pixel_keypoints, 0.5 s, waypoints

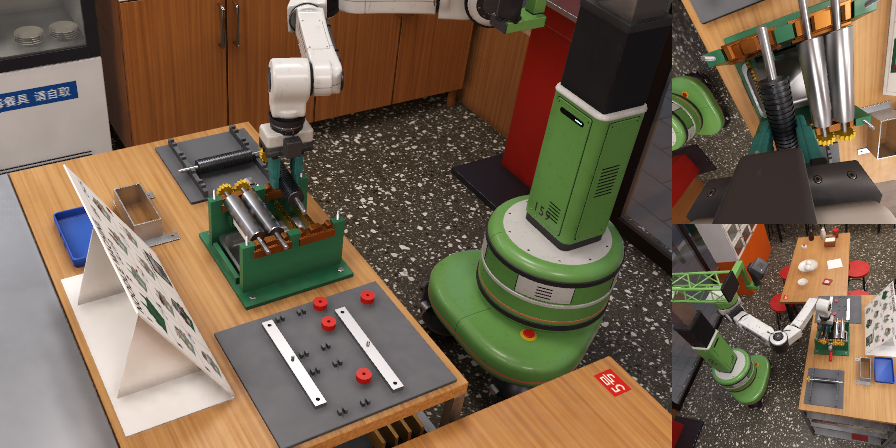R -103 -90 1676, -7 79 61, -92 19 -34, 34. Base. Camera 1953, 6 -79 -61

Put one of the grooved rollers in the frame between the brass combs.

R456385499459458496449462502 B500500500
